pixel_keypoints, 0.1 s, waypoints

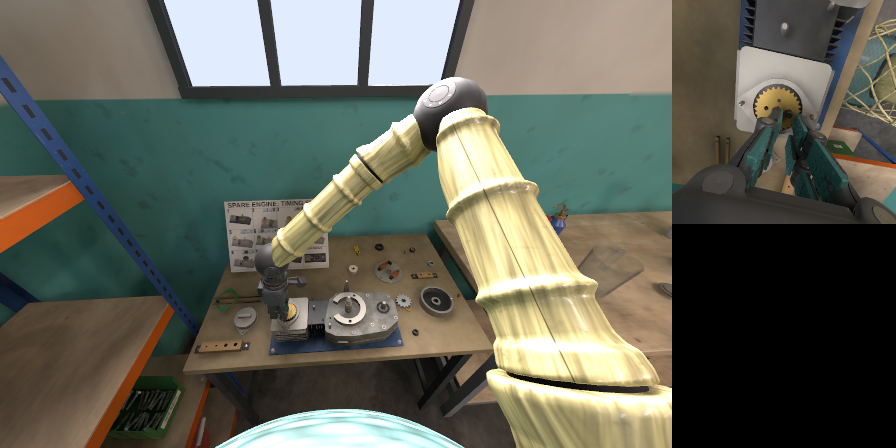R -178 273 704, -8 79 61, -3 61 -79, 16. Camera 1576, 0 -79 -61

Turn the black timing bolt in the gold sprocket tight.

R440596494442629479445637500
